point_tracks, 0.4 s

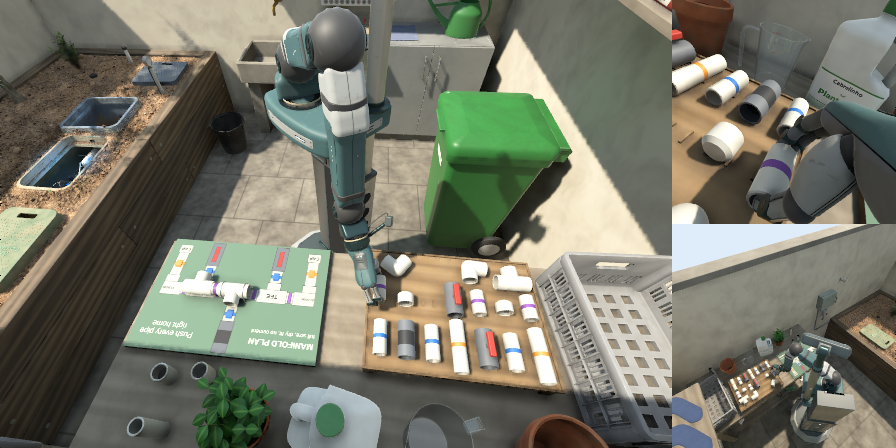R 114 172 818, 40 60 69, -12 79 -60, 49, tips 16 15 124, 23 78 125, 7 79 125. Base. Camera 1732, -2 -61 -79
0: (362.2, 264.9, 0.735)
1: (378.1, 275.9, 0.839)
2: (377.0, 299.5, 0.797)
3: (0.016, 0.015, 0.124)
4: (0.023, 0.078, 0.125)
5: (0.007, 0.079, 0.125)
base: (0.000, 0.000, 0.000)

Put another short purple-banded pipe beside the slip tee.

0: (327.4, 245.8, 0.753)
1: (345.4, 263.3, 0.852)
2: (341.4, 280.5, 0.819)
3: (0.016, 0.022, 0.123)
4: (0.023, 0.073, 0.125)
5: (0.006, 0.075, 0.124)
